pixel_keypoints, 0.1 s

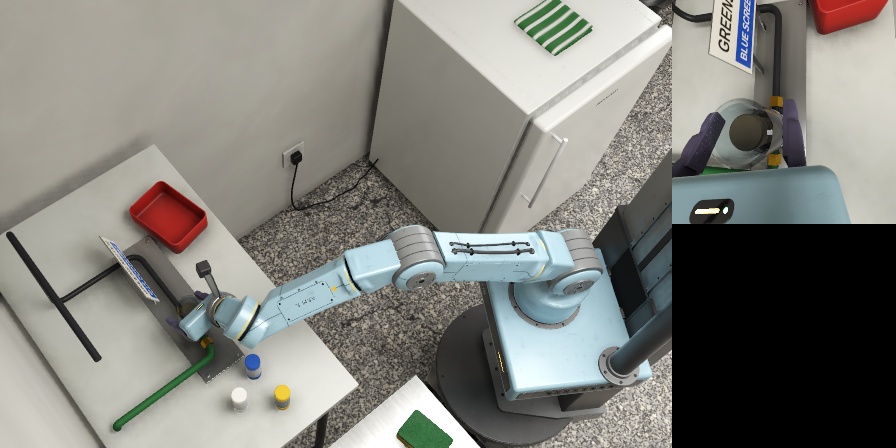R -283 151 1585, -63 -17 76, 66 -64 40, 67. Base. Camera 1583, 5 -49 -87

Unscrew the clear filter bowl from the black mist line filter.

R386645495346631502382596498 B500500500
